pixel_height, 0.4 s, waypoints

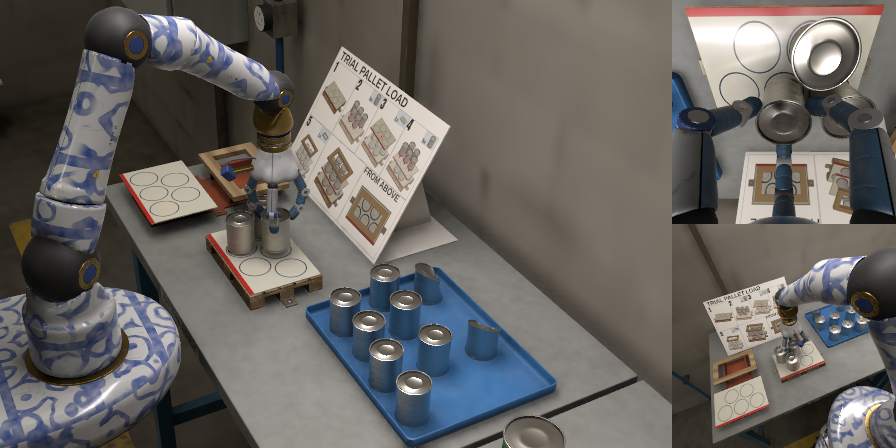R -103 941 1468, 0 100 -1, 5 1 100, 48, tips 0 -33 146, 28 17 146, -27 16 145. Base. Camera 1048, 0 55 84, 100 -1 0

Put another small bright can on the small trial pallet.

R275221096501500500485t500524490i471482484m528483485 B500500500
